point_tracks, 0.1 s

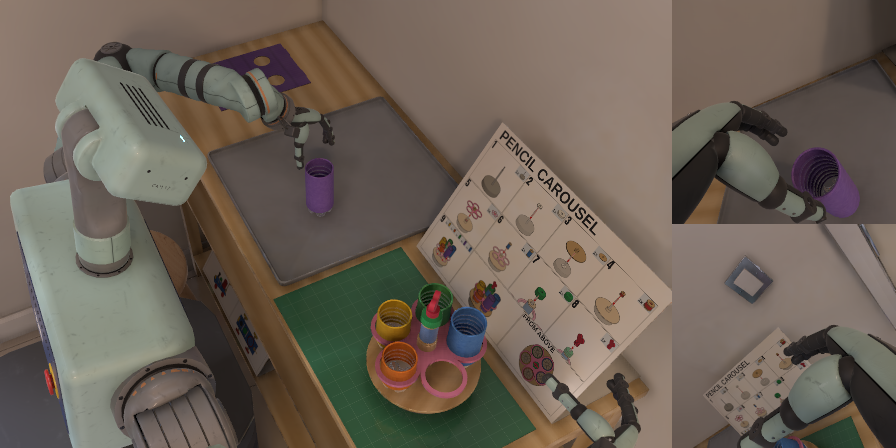R 284 181 838, -22 -69 69, 91 11 40, 81, tips 13 -10 103, 18 89 104, 3 90 105. L -40 -138 1393, 17 75 64, -63 59 -52, 72, tips 12 3 105, 18 -82 106, 3 -81 105. Base. Camera 1116, 1 -66 -75
0: (637.3, 479.8, 0.755)
1: (549.4, 380.7, 0.818)
2: (617.7, 382.7, 0.858)
3: (0.013, -0.010, 0.103)
4: (0.018, 0.089, 0.104)
5: (0.003, 0.090, 0.105)
10: (301.5, 95.9, 1.315)
11: (298.2, 163.5, 1.369)
12: (329.3, 137.4, 1.416)
13: (0.012, 0.003, 0.105)
14: (0.018, -0.082, 0.106)
15: (0.003, -0.081, 0.105)
base: (0.000, 0.000, 0.000)

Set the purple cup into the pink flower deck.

0: (637.3, 479.8, 0.755)
1: (549.4, 380.6, 0.818)
2: (617.7, 382.7, 0.858)
10: (304.6, 106.8, 1.330)
11: (302.0, 172.7, 1.385)
12: (331.4, 147.5, 1.430)
13: (0.012, 0.002, 0.105)
14: (0.018, -0.081, 0.106)
15: (0.003, -0.079, 0.105)
